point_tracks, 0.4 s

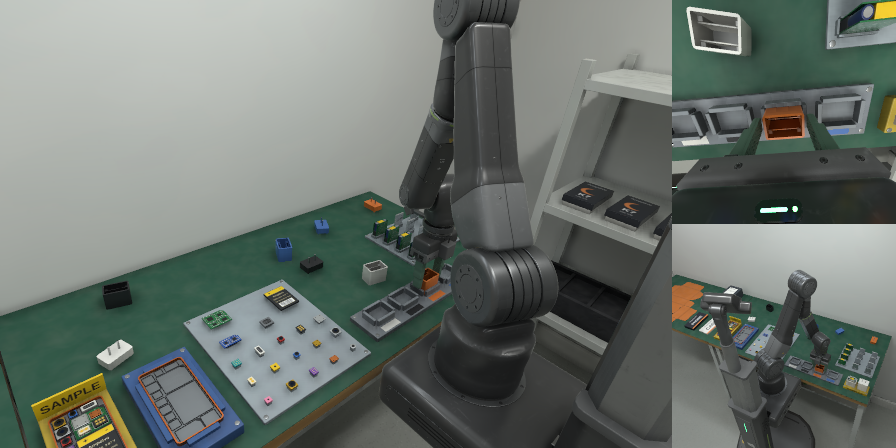R 218 126 1031, -7 87 49, 75 -28 61, 63. Base. Camera 643, 6 -87 -48
0: (435.7, 232.7, 0.973)
1: (415.3, 282.2, 1.006)
2: (436.8, 270.0, 1.056)
base: (0.000, 0.000, 0.000)

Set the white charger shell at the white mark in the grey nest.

0: (436.8, 228.0, 0.967)
1: (416.2, 277.9, 1.000)
2: (437.8, 265.9, 1.050)
